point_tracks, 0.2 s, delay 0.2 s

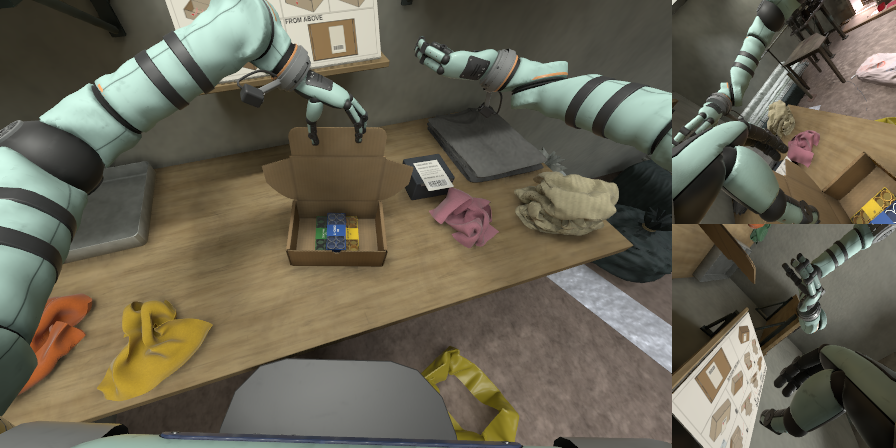R 171 -327 499, -52 -75 42, -83 31 -47, 26, tips 12 20 105, 18 59 105, 3 58 105. L 1 -153 478, 12 58 81, -99 7 10, 63, tips 12 -1 105, 18 -77 106, 3 -77 106. Base. Head 1 51. Camera 1435, 0 -58 -81
0: (475.0, 80.2, 0.449)
1: (435.4, 46.0, 0.510)
2: (418.8, 46.2, 0.488)
3: (0.012, 0.020, 0.105)
4: (0.018, 0.059, 0.105)
5: (0.003, 0.058, 0.105)
10: (325.4, 65.7, 0.381)
11: (312.6, 139.1, 0.482)
12: (359.4, 134.3, 0.474)
13: (0.012, -0.001, 0.105)
14: (0.018, -0.077, 0.106)
15: (0.003, -0.077, 0.106)
base: (0.000, 0.000, 0.000)
head: (0.023, 0.892)

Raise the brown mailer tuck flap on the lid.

0: (493.5, 112.4, 0.459)
1: (433.9, 87.1, 0.517)
2: (422.8, 97.1, 0.495)
3: (0.012, 0.020, 0.104)
5: (0.003, 0.059, 0.105)
10: (325.3, 65.8, 0.381)
11: (312.5, 139.2, 0.482)
12: (359.3, 134.4, 0.473)
13: (0.012, -0.002, 0.105)
15: (0.004, -0.078, 0.106)
